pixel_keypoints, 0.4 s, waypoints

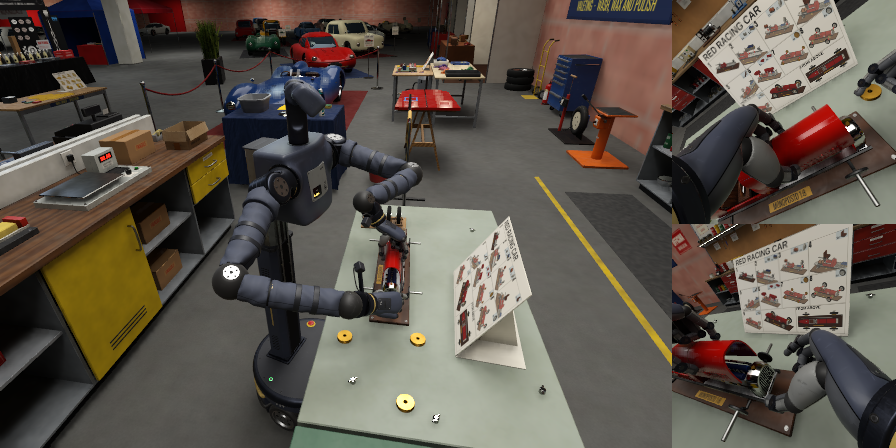R 170 223 1160, 17 10 98, 98 5 -17, 46, tips 15 5 124, 15 88 125, 6 43 74, -10 40 66, -21 39 59. L 196 115 1275, 2 90 43, -98 -6 17, 32, tips 15 -14 124, 15 -77 125, 6 -45 63, -10 -43 56, -22 -42 51. Base. Camera 892, -3 -87 -49

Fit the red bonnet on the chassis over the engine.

R552611501545604500563606501t500500500i500501500m500500500r500500500l500500500 L558505507550551503562553505t501482497i502518497m500500500r500501500l501500500 B500500500
